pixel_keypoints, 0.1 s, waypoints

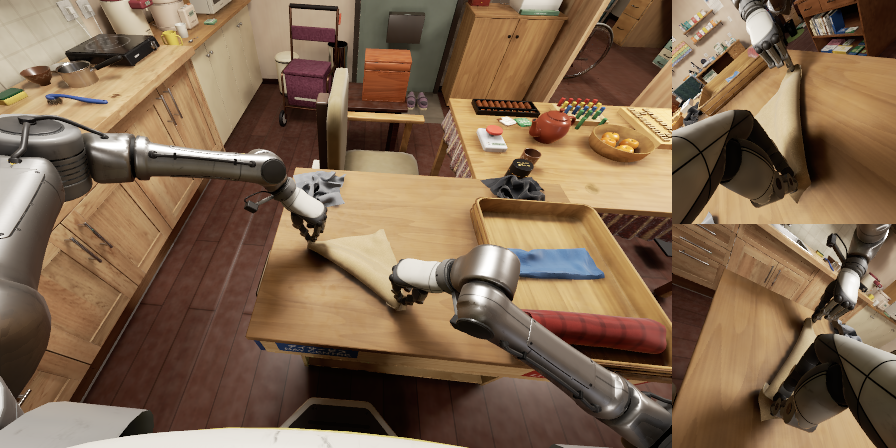R 154 172 634, 0 63 77, -83 -44 36, 0, tips 17 42 134, 19 54 135, 7 49 67, -11 47 60. L -67 35 746, 0 63 77, -96 -21 18, 0, tips 17 -42 134, 18 -56 136, 7 -48 68, -11 -47 60. Base. Camera 638, 0 -63 -78

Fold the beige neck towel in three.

R576571500569612500561605500t505536481i507465479m500499501r500500500 L471473500469516501479520499t505462480i508537478m500500500r500500500 B500500500
